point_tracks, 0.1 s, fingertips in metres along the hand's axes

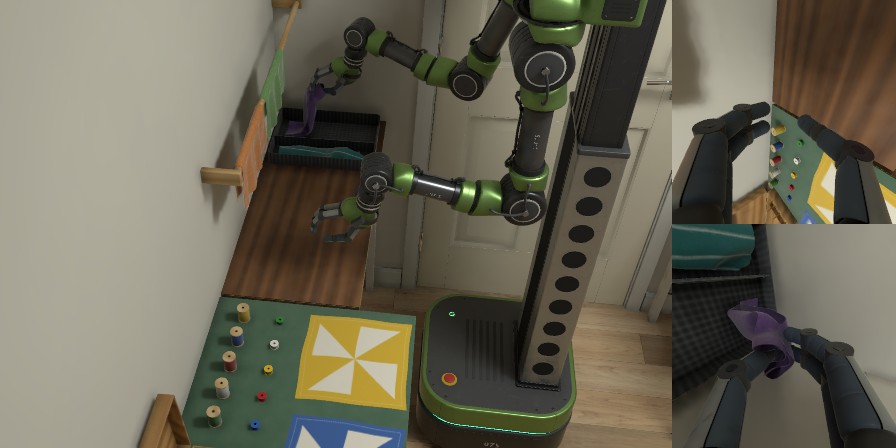R -59 -410 2422, -77 40 50, -63 -63 -46, 0, tips 0 -5 146, 12 8 147, -12 7 147. L -33 19 1968, -76 40 51, 64 62 46, 30, tips 0 24 145, 12 -23 146, -12 -23 147. Base. Camera 1506, 0 -74 -68
0: (346.1, 68.0, 2.362)
1: (317.5, 90.0, 2.427)
2: (313.3, 85.3, 2.418)
3 thumb: (0.000, -0.005, 0.146)
4 index: (0.012, 0.008, 0.147)
5 middle: (-0.012, 0.007, 0.147)
10: (359.5, 210.6, 1.908)
11: (328.1, 236.9, 1.980)
12: (315.1, 224.4, 1.957)
13 thumb: (0.000, 0.024, 0.145)
14 index: (0.012, -0.023, 0.146)
15 middle: (-0.012, -0.023, 0.147)
base: (0.000, 0.000, 0.000)

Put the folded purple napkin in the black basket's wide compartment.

0: (350.9, 72.3, 2.369)
1: (324.2, 95.6, 2.438)
2: (319.7, 91.2, 2.429)
3 thumb: (0.000, 0.010, 0.138)
4 index: (0.012, -0.004, 0.142)
5 middle: (-0.012, -0.005, 0.142)
10: (359.4, 210.6, 1.908)
11: (328.1, 237.0, 1.980)
12: (315.0, 224.3, 1.957)
14 index: (0.012, -0.024, 0.146)
